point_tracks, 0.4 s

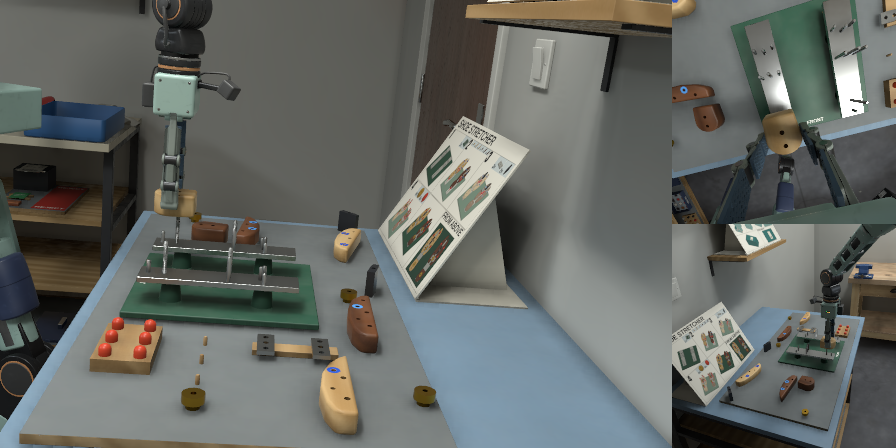R -256 -52 1226, -11 96 25, 8 26 -96, 54. Base. Camera 1229, 10 -96 -25
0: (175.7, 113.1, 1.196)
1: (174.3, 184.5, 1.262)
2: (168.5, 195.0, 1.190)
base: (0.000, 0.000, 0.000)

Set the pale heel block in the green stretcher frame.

0: (175.0, 119.1, 1.198)
1: (173.2, 190.9, 1.259)
2: (168.3, 200.0, 1.198)
